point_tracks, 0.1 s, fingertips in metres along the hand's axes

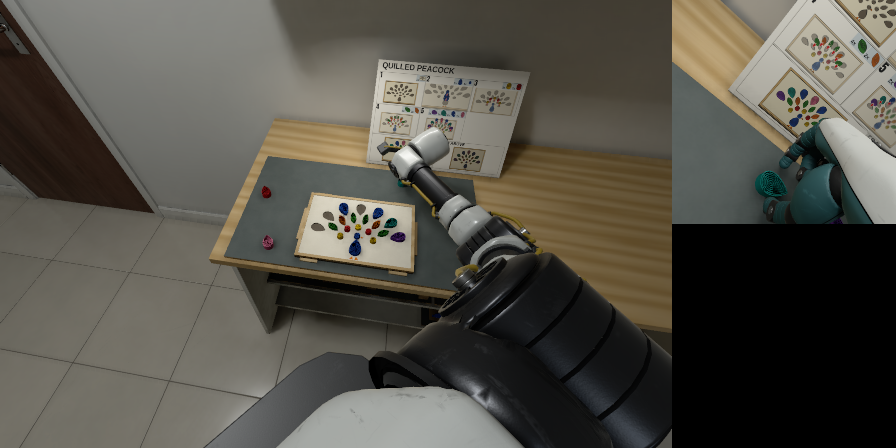R 205 -141 933, -1 60 80, 8 -79 60, 21, tips 15 22 125, 15 72 126, 6 44 74, -10 40 66, -22 39 59. Base. Head -40 52. Camera 700, 1 -60 -80
0: (412.2, 143.2, 0.838)
1: (404.3, 180.6, 0.921)
2: (403.6, 170.9, 0.946)
3 thumb: (0.015, 0.022, 0.125)
4 index: (0.015, 0.072, 0.126)
5 middle: (0.006, 0.044, 0.074)
6 ring: (-0.010, 0.040, 0.066)
7 little: (-0.022, 0.039, 0.059)
base: (0.000, 0.000, 0.000)
head: (-0.706, 0.909)

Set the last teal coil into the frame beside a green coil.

0: (411.1, 146.1, 0.846)
1: (403.5, 183.0, 0.929)
2: (402.9, 173.2, 0.954)
3 thumb: (0.015, 0.021, 0.125)
4 index: (0.015, 0.073, 0.126)
5 middle: (0.006, 0.044, 0.073)
7 little: (-0.021, 0.039, 0.059)
